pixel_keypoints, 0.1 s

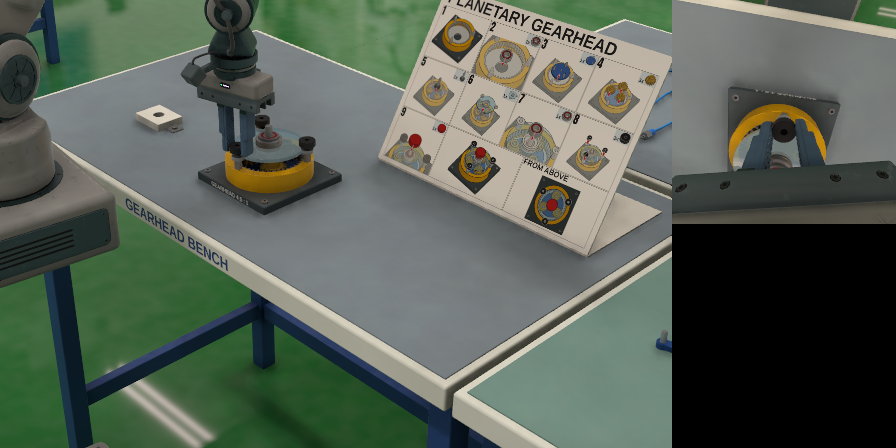R -150 -121 1716, -1 86 50, -84 -28 46, 24. Base. Camera 843, 1 -86 -50

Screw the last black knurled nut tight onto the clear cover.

R398272500406383503396378497 B500500500
